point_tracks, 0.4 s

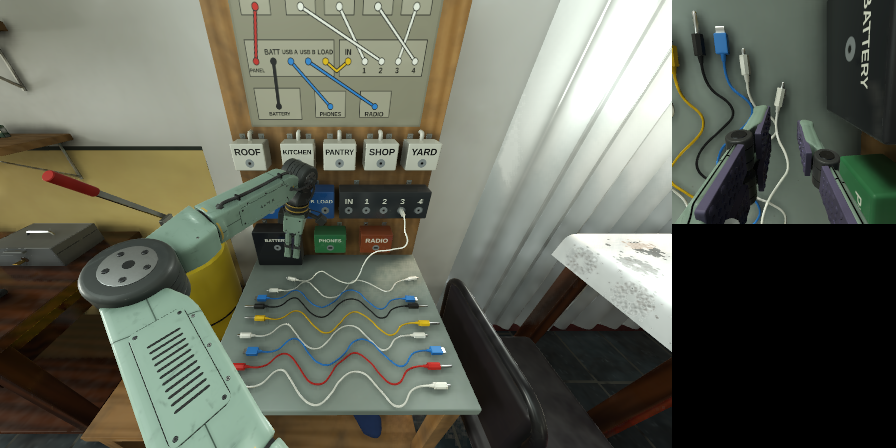R -132 77 693, -17 80 58, 5 -58 81, 23. Base. Head 0 33. Camera 579, 0 -84 -54
0: (295.0, 216.1, 0.624)
1: (291.0, 252.5, 0.676)
2: (293.8, 243.3, 0.710)
base: (0.000, 0.000, 0.000)
head: (0.000, 0.570)

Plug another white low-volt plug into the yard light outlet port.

0: (286.0, 223.0, 0.657)
1: (283.0, 257.5, 0.707)
2: (285.2, 248.4, 0.742)
head: (0.001, 0.570)
